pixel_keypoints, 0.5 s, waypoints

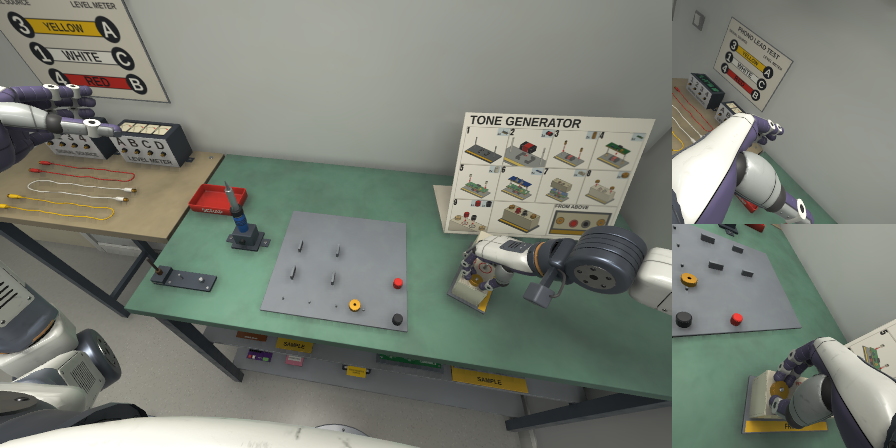R 293 114 582, -1 65 76, -56 -64 53, 16, tips 16 31 124, 23 62 125, 6 63 125, -10 43 56, -22 42 51. L -335 -156 392, 67 -29 68, 69 59 -42, 96, tips 15 12 123, 21 -106 124, 4 -106 125, -13 -107 122, -28 -104 102. Base. Camera 1446, 0 -65 -76

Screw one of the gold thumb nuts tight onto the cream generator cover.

R667526500651590495630566505t500493500i500508500m500507500r500499502l500499502 L135335501 B500500500
